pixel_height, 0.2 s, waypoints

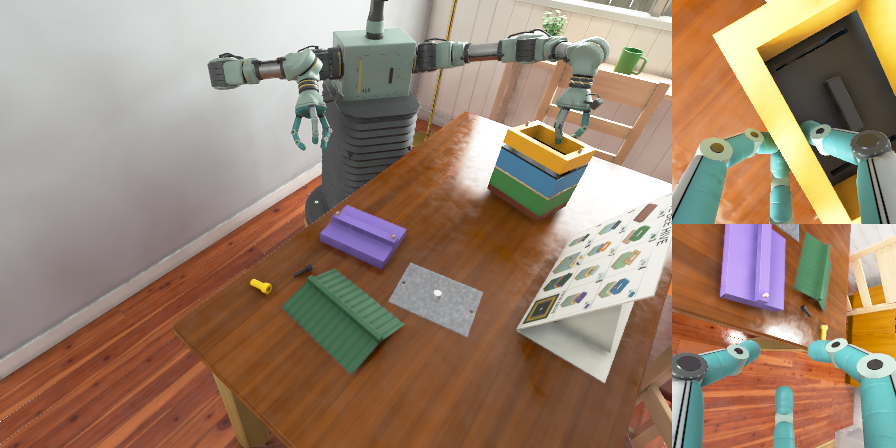R -48 605 1001, 12 64 -76, -78 -42 -47, 50, tips 0 -33 146, 28 17 146, -28 17 146. L 708 612 1068, -6 94 -33, -82 -24 -53, 16, tips 0 24 146, 7 -8 142, -8 -9 143. Base. Camera 807, 2 68 74, 100 -3 0

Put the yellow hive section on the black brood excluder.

R313142202500500500501t500499500i501500501m499500501 L561140189500500501485t500476487i502518495m496516497 B500500500
